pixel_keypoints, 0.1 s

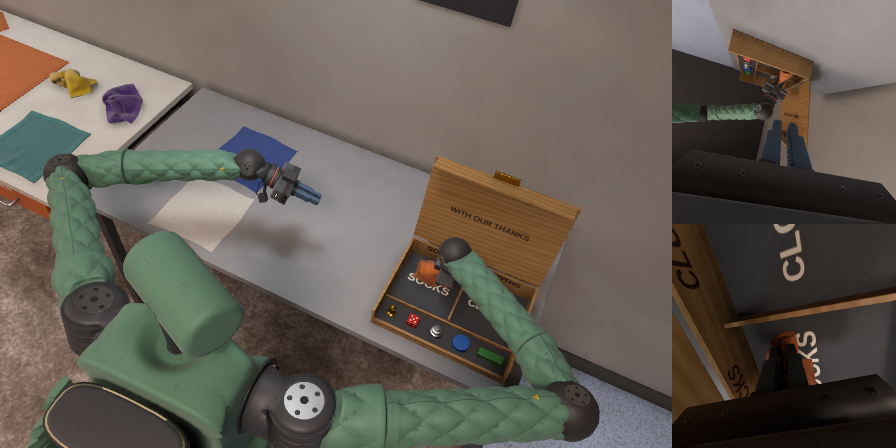R 338 167 1713, 8 42 90, -45 82 -34, 11. L -57 -73 1607, 88 44 17, 25 -74 62, 9. Base. Camera 2258, 4 -63 -78

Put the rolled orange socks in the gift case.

R614560500611576499609585501 L441432500481453502478468498 B500500500
